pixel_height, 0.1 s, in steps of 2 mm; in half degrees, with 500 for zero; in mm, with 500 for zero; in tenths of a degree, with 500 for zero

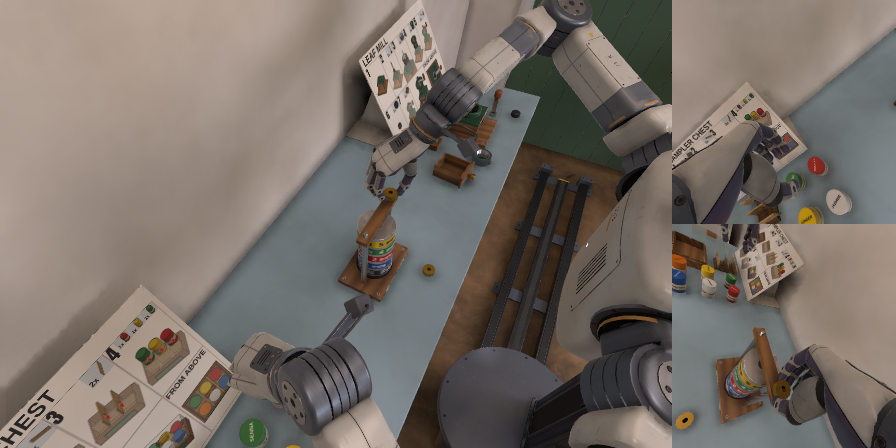R 95 597 541, 1 100 0, -96 1 -28, 21, tips 14 30 124, 21 65 125, 4 66 125, -13 62 122, -28 64 110. L -104 590 177, 0 100 0, 84 0 -54, 41, tips 15 -19 124, 21 -74 125, 4 -75 125, -13 -75 122, -28 -77 110. Base. Camera 1657, -3 79 61, 100 3 0

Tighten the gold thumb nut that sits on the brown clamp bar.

R390192530500544500485t502513496i499494498m500496498r500500500l500500500 L278373533500500500499t500500500i500500500m500500500r500500500l500500500 B500500500
